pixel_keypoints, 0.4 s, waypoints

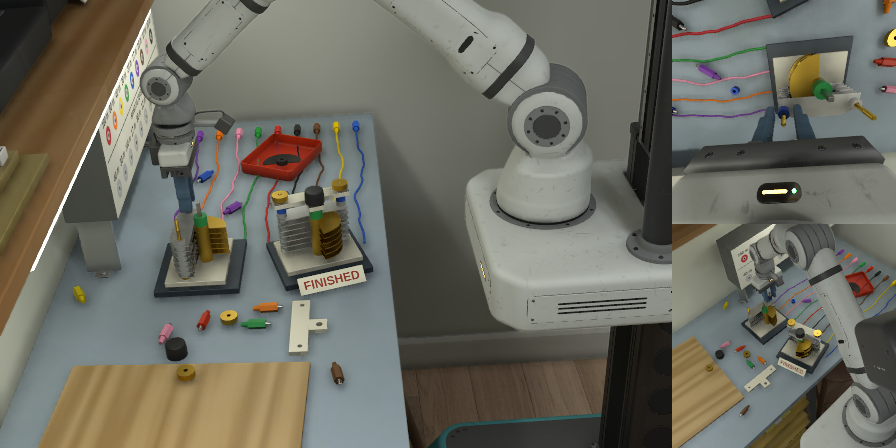R -257 -41 1658, 6 85 52, 0 52 -85, 27. Base. Camera 924, -6 -85 -52

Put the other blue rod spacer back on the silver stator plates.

R338330488350414490345436487
